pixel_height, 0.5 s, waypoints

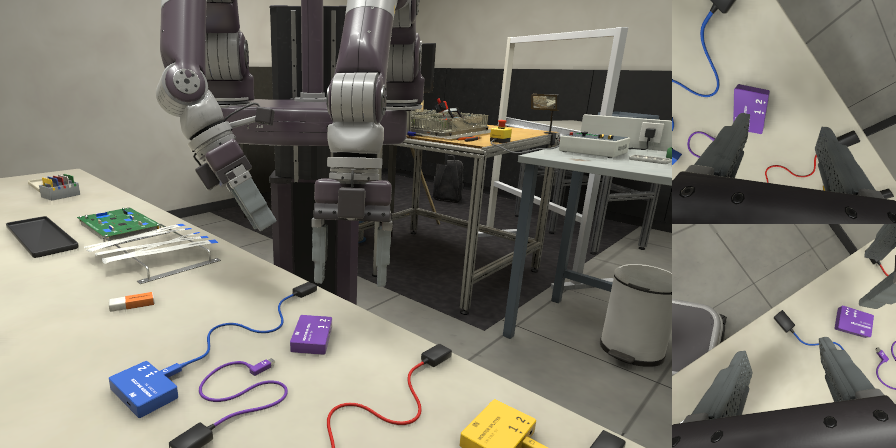R -114 226 705, 51 85 -12, 26 -29 -92, 71. L 21 259 577, -2 98 -19, 100 1 -10, 70. Camera 344, 0 31 95, 100 -1 0

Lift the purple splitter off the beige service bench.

R277241091532552459496 L313297067492503501497
